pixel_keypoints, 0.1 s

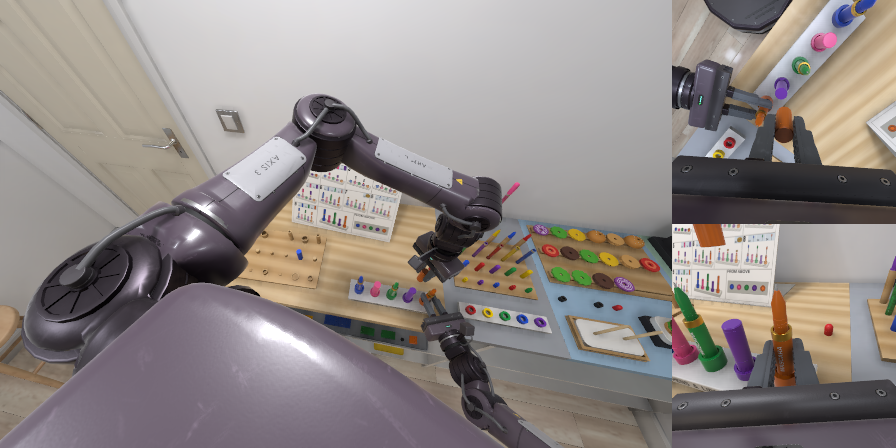R 291 229 707, -16 -64 75, 99 -13 10, 18. L 240 135 610, -1 61 79, -44 -71 55, 18. Base. Head 34 53. Camera 769, 0 -60 -80

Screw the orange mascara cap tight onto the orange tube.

R611664499588608501594606498 L620547494597573491605587499 B500500500
